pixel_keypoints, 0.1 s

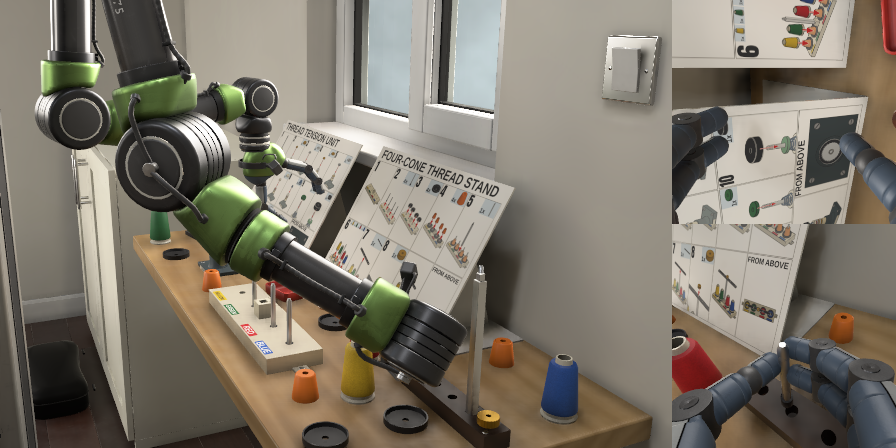R 121 143 1039, 40 10 91, 91 12 -41, 1, tips 0 -10 145, 12 8 146, -12 8 147. L -76 -43 1503, 60 68 42, -72 68 -8, 81, tips 0 50 146, 12 -48 147, -12 -48 147. Base. Camera 513, 1 -96 -27

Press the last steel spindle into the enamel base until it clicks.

R553601505574601505585604507t500514493i500488495m500487494 L425404500443494500481441500t500500500i500500500m500500500 B500500500
